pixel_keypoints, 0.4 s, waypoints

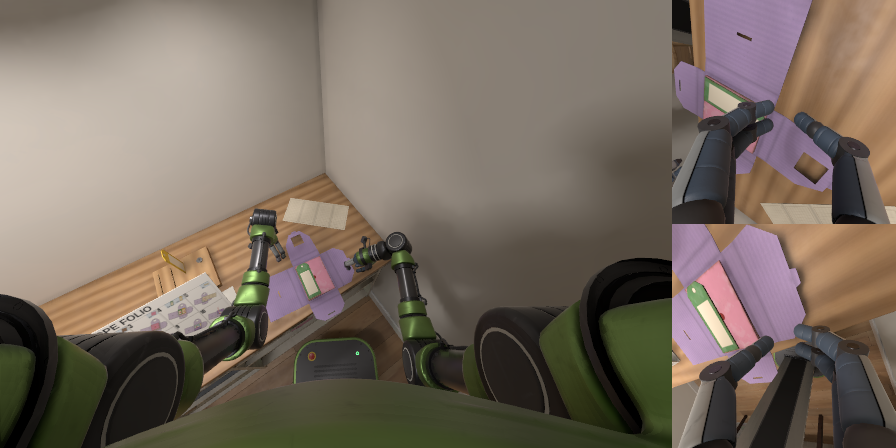R 73 178 915, -33 49 81, 94 6 35, 22, tips 0 -20 146, 12 19 147, -12 19 147. L -246 134 951, 20 78 60, -64 -36 68, 22, tips 0 20 145, 12 -19 146, -12 -19 146. Base. Camera 1776, 0 -53 -85

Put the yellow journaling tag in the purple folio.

R530547500511563498522563502t500500500i500500500m500500500 L385510442398540447406542460t500500500i500500500m500500500
